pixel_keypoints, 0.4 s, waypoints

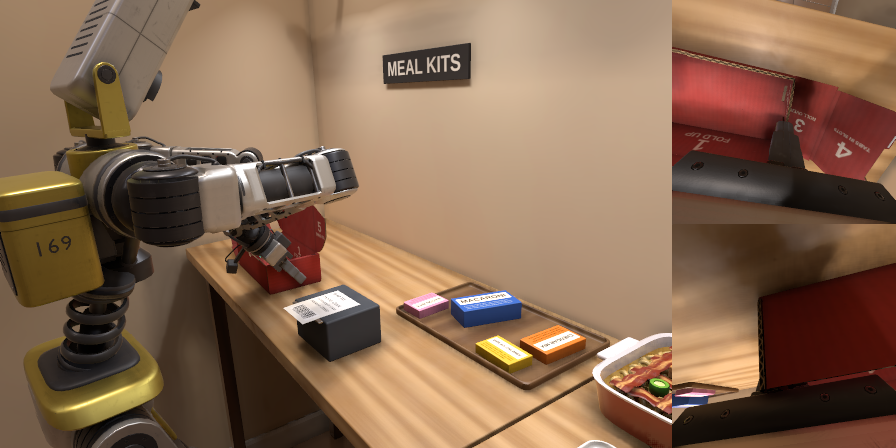R -88 122 1125, 60 64 48, -46 -22 86, 10. L -206 34 1311, 8 95 29, -46 -22 86, 0. Base. Camera 1311, -7 -96 -28

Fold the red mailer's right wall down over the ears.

R428541505464590508460585502 L419458504422520505426524500 B500500500
